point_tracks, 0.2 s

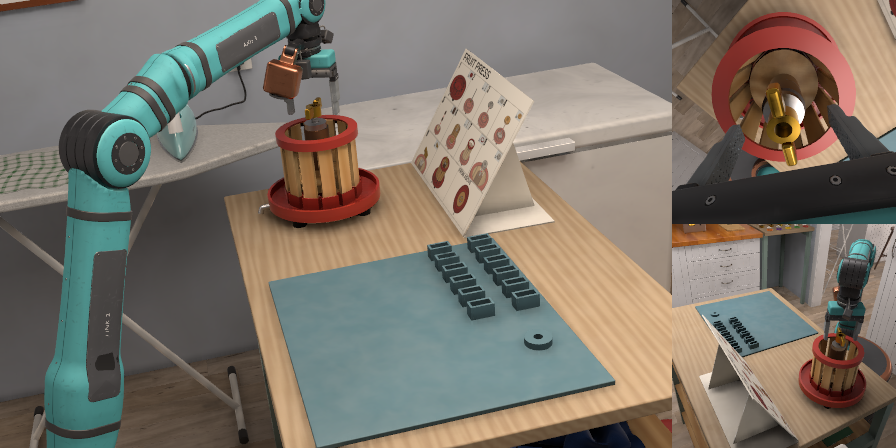R -49 -246 1884, 11 90 43, 95 3 -31, 90. Base. Camera 820, -11 -90 -43
0: (305.2, 51.9, 1.832)
1: (288.0, 107.3, 1.901)
2: (336.7, 106.9, 1.867)
base: (0.000, 0.000, 0.000)

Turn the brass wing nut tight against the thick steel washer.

0: (296.1, 54.0, 1.818)
1: (278.2, 110.8, 1.881)
2: (328.7, 108.4, 1.859)
